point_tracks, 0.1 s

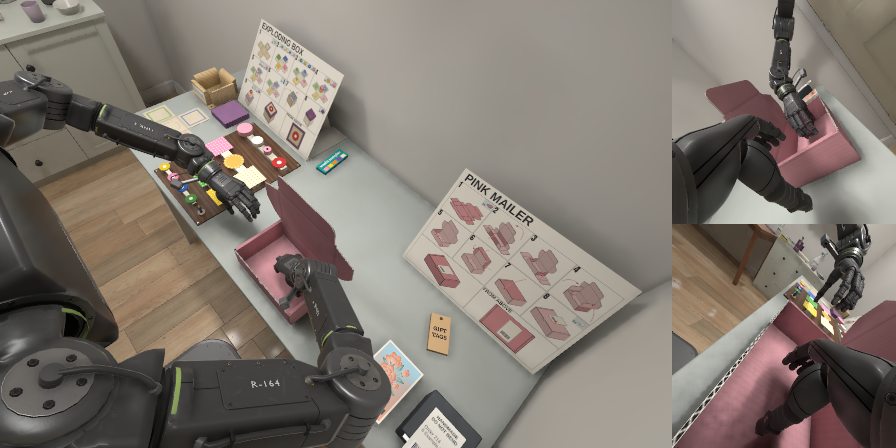R -123 147 892, -7 56 83, -62 -68 40, 74, tips 13 -4 105, 18 82 106, 4 83 105, -11 83 102, -23 80 90. L -251 -26 913, 30 73 61, -77 -19 61, 74, tips 13 4 104, 18 -83 105, 4 -83 106, -10 -83 102, -23 -82 89. Base. Camera 858, 5 -57 -82
0: (285.1, 258.0, 0.792)
1: (297.7, 293.8, 0.873)
2: (277.2, 266.7, 0.910)
3: (0.013, -0.004, 0.105)
4: (0.018, 0.082, 0.106)
5: (0.004, 0.083, 0.105)
6: (-0.011, 0.083, 0.102)
7: (-0.023, 0.080, 0.090)
10: (216.7, 175.8, 0.840)
11: (229.5, 210.0, 0.942)
12: (250.9, 216.2, 0.884)
13: (0.013, 0.004, 0.104)
14: (0.018, -0.083, 0.105)
15: (0.004, -0.083, 0.106)
16: (-0.010, -0.083, 0.102)
17: (-0.023, -0.082, 0.089)
base: (0.000, 0.000, 0.000)

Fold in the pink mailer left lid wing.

0: (285.2, 264.3, 0.815)
1: (298.0, 298.7, 0.895)
2: (277.8, 272.0, 0.934)
3: (0.013, -0.005, 0.104)
7: (-0.024, 0.083, 0.088)
10: (208.7, 171.4, 0.864)
11: (228.7, 206.6, 0.960)
12: (249.0, 205.4, 0.899)
13: (0.013, 0.004, 0.105)
17: (-0.024, -0.083, 0.089)
